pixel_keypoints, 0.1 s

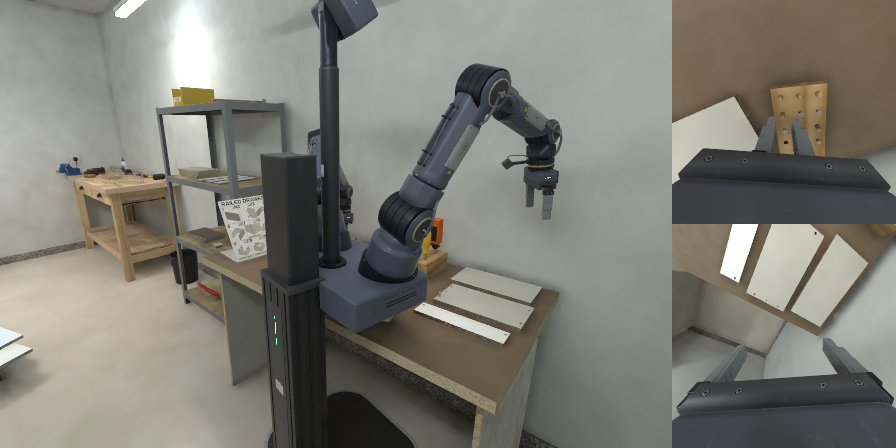R 602 -45 1015, 14 94 32, 14 -34 93, 110. L 40 58 1692, 0 96 27, -35 -25 90, 22. Base. Camera 597, -1 -96 -27

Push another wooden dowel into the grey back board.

R701417500 L507481499505514499508518499 B500500500
